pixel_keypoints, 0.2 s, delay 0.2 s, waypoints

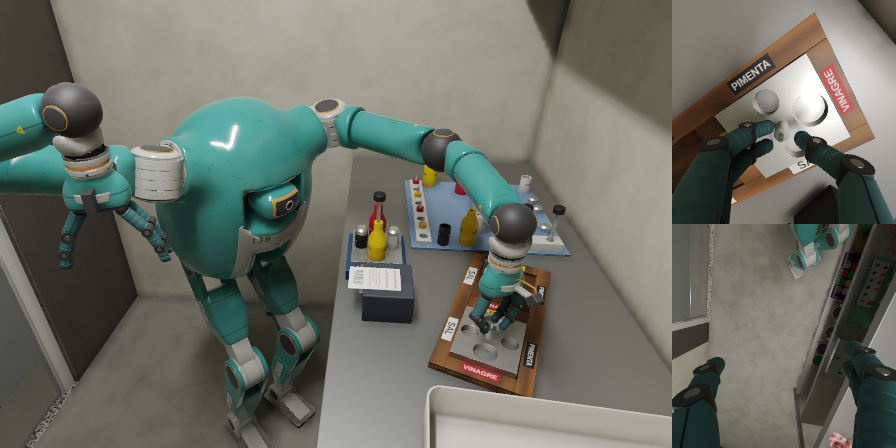R -351 49 722, 0 85 52, 98 -11 18, 126, tips 0 -75 146, 12 74 147, -12 74 147. L 309 196 890, 4 84 54, -88 28 -37, 21, tips 0 20 145, 12 -18 147, -12 -19 147. Base. Camera 707, 0 -85 -53

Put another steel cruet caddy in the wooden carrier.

R261444500 L668525553650601548667590550t500501500i500498500m500498500 B500500500
